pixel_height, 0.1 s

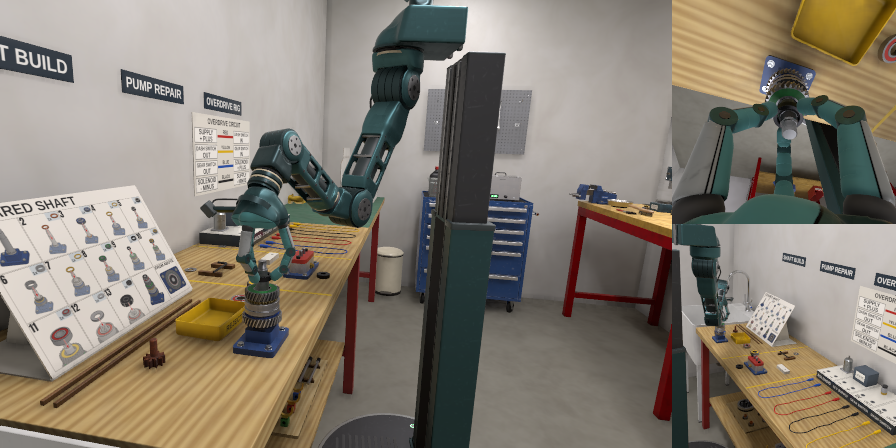R -132 238 717, 0 100 0, 39 0 92, 29, tips 0 -18 151, 22 13 152, -22 13 151. Base. Camera 381, 1 19 98, 100 -4 0

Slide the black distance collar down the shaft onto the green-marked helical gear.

R259280129499500500485t500512494i479490490m520491490 B500500500
